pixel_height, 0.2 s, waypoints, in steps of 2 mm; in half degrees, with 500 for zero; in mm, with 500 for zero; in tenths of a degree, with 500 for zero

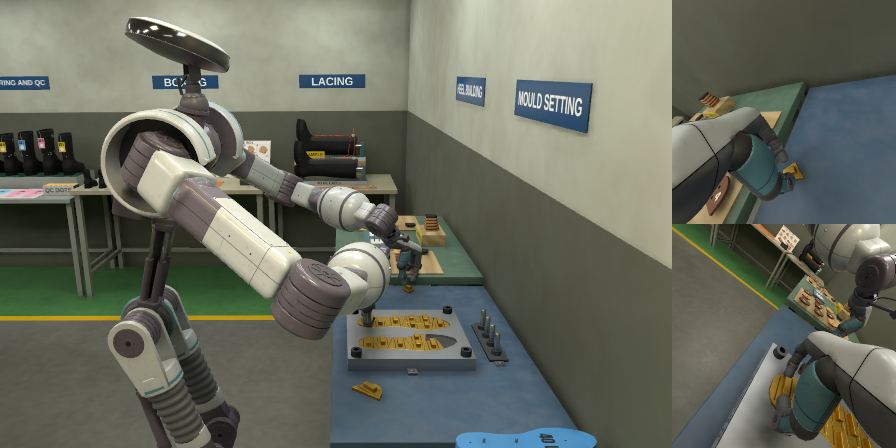R 84 688 1487, 6 100 0, 2 0 100, 16, tips 24 32 134, 28 82 135, 9 56 78. L 243 681 1802, 1 100 0, -72 1 -69, 9, tips 22 -36 153, 24 -76 154, 9 -54 92. Base. Camera 1547, 0 26 97, 100 1 0

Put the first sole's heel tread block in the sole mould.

R366320428501500505485t502516494i501483492m500500500 L408277433500500500499t500498500i500498501m500499499 B500500500
